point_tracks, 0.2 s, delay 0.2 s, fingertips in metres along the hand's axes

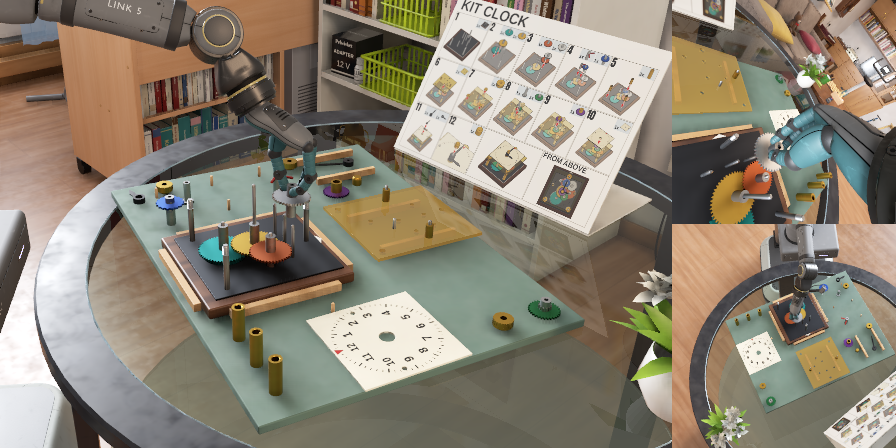R -58 -51 1125, -3 87 49, 89 25 -39, 5, tips 13 28 104, 21 46 106, 5 46 105. Base. Camera 649, 3 -87 -49
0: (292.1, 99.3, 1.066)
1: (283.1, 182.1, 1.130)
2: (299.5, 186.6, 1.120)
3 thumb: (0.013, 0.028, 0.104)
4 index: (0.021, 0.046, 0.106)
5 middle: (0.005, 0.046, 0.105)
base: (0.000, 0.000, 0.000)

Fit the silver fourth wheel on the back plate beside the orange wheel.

0: (292.1, 102.1, 1.064)
1: (284.9, 185.3, 1.127)
2: (297.8, 189.0, 1.119)
3 thumb: (0.014, 0.037, 0.101)
4 index: (0.019, 0.040, 0.104)
5 middle: (0.005, 0.043, 0.103)
